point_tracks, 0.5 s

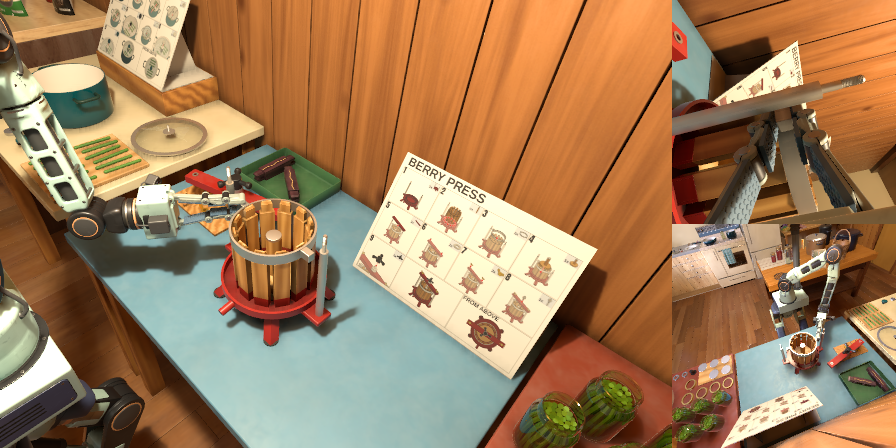R -207 -39 917, 98 -9 17, 4 -76 -65, 17. Base. Camera 787, 7 -75 -66
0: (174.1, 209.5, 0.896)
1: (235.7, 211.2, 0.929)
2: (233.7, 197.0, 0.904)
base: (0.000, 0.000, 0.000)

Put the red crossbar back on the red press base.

0: (174.2, 209.9, 0.897)
1: (236.0, 214.5, 0.935)
2: (233.5, 195.1, 0.901)
